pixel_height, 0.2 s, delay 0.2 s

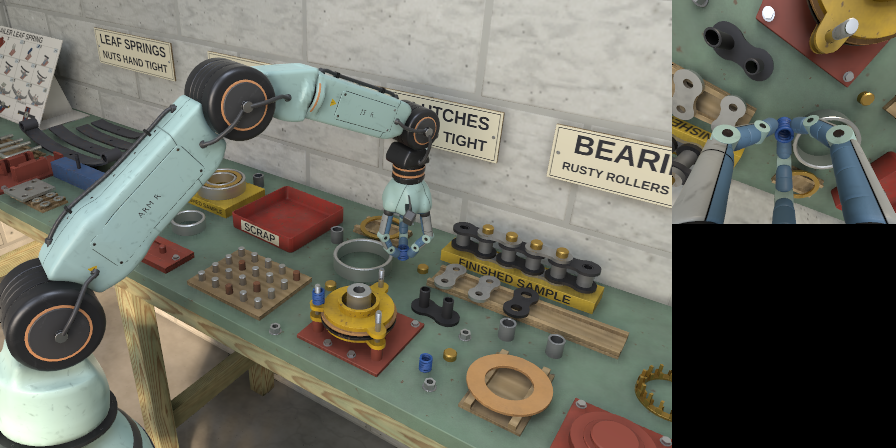R 134 616 996, 1 100 -1, -84 1 55, 16, tips 0 -16 146, 15 8 146, -14 8 146. Base. Camera 707, 0 49 87, 100 0 0

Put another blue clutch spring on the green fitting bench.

R401274028501495500485t500508496i490494495m511494495
